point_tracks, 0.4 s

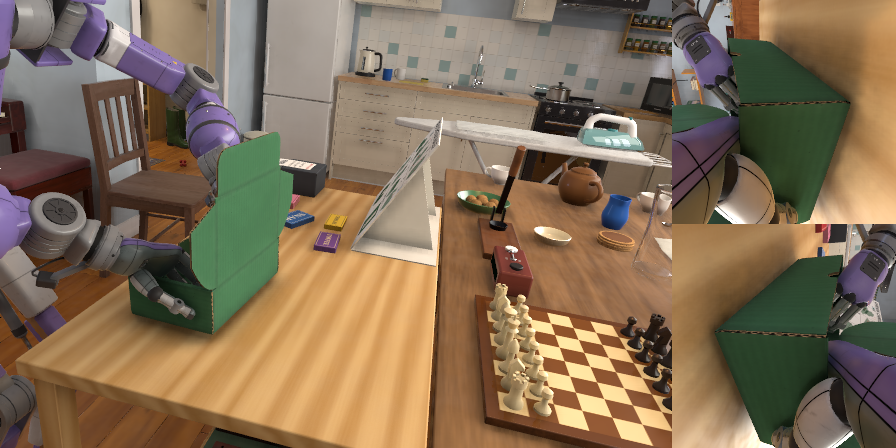R -219 129 729, 67 74 -5, 37 -27 89, 4, tips 11 36 123, 21 55 123, 4 56 123, -13 56 121. L -148 60 925, 70 72 3, 31 -34 89, 4, tips 11 -34 124, 21 -53 124, 4 -53 124, -13 -54 122. Base. Camera 1230, 11 -92 -36
0: (138.8, 248.9, 0.735)
1: (184.9, 311.8, 0.718)
2: (195.2, 304.9, 0.740)
3: (0.011, 0.036, 0.123)
4: (0.021, 0.055, 0.123)
5: (0.004, 0.056, 0.123)
6: (-0.013, 0.056, 0.121)
10: (213.3, 209.2, 0.921)
11: (260.3, 251.7, 0.935)
12: (254.6, 256.7, 0.914)
13: (0.011, -0.034, 0.124)
14: (0.021, -0.053, 0.124)
15: (0.004, -0.053, 0.124)
16: (-0.013, -0.054, 0.122)
base: (0.000, 0.000, 0.000)

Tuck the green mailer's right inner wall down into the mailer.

0: (139.3, 247.9, 0.737)
1: (186.6, 309.8, 0.723)
2: (195.0, 304.1, 0.740)
3: (0.011, 0.060, 0.113)
4: (0.020, 0.045, 0.119)
5: (0.005, 0.052, 0.121)
6: (-0.012, 0.053, 0.120)
10: (212.3, 208.9, 0.918)
11: (258.8, 252.1, 0.930)
12: (254.0, 256.2, 0.912)
13: (0.013, -0.062, 0.112)
14: (0.020, -0.045, 0.119)
15: (0.004, -0.047, 0.121)
16: (-0.012, -0.050, 0.120)
base: (0.004, 0.032, -0.048)
